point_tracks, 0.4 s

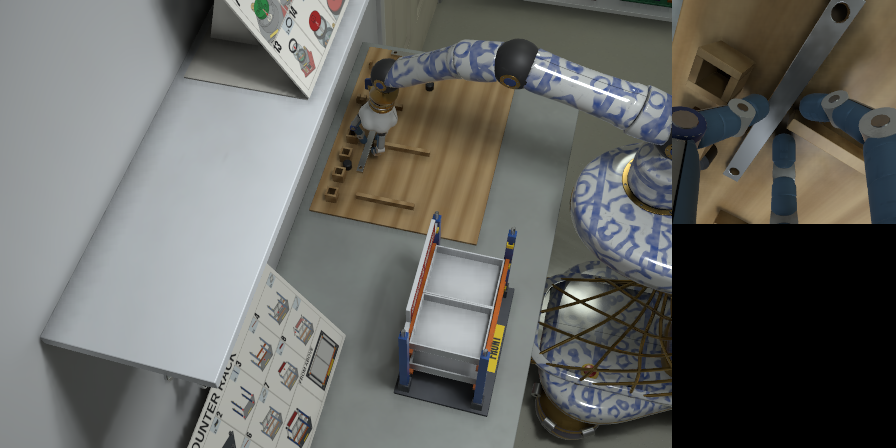R 89 -202 2100, -9 49 86, 96 28 -6, 26, tips 0 -21 146, 18 11 146, -19 11 146. Base. Camera 1684, -8 -54 -84
0: (378.3, 110.8, 1.996)
1: (362.4, 137.9, 2.101)
2: (380.7, 143.2, 2.098)
3: (0.000, -0.021, 0.146)
4: (0.018, 0.011, 0.146)
5: (-0.019, 0.011, 0.146)
base: (0.000, 0.000, 0.000)

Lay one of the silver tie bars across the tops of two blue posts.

0: (378.2, 110.9, 1.996)
1: (364.9, 138.7, 2.101)
2: (378.1, 142.5, 2.099)
3: (0.000, -0.013, 0.147)
4: (0.012, 0.007, 0.146)
5: (-0.014, 0.009, 0.146)
